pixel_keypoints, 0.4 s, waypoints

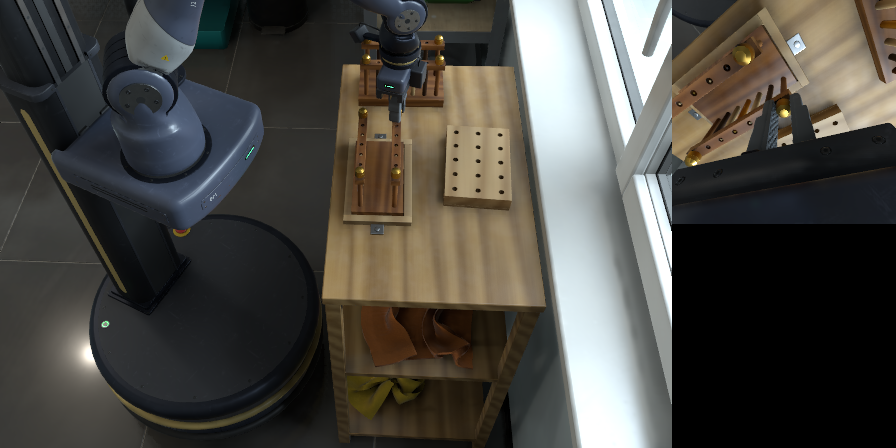R 112 -208 1238, 4 60 80, 34 -76 55, 16. Base. Camera 992, -4 -60 -80

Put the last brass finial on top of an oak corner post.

R562253500556344496564316503 B500500500
